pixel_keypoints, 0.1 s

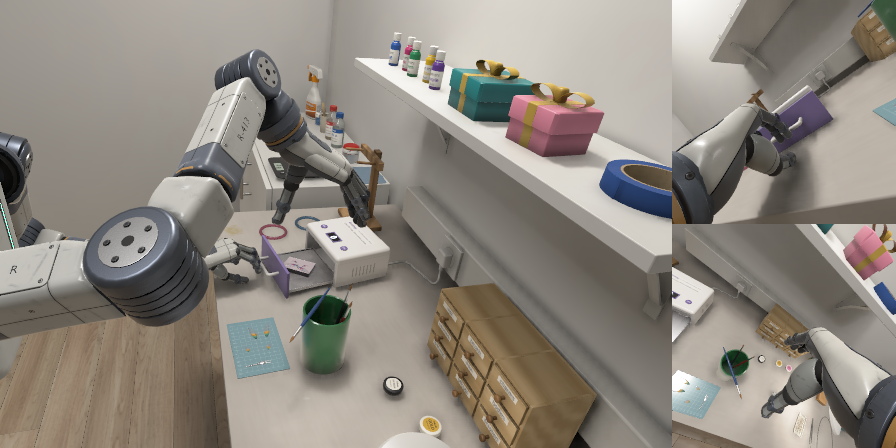R -27 -14 689, -10 86 49, 96 -6 29, 96, tips 15 -12 123, 21 106 124, 4 106 125, -13 107 122, -28 104 102. L -203 116 1095, 55 50 67, -70 72 4, 22, tips 15 -28 125, 24 -65 126, 6 -65 125, -10 -41 66, -22 -39 60. Camera 689, 10 -87 -49

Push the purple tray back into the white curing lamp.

R488369500 L387533510418576510428560510t500500500i500500500m500500500r500500500l500499500
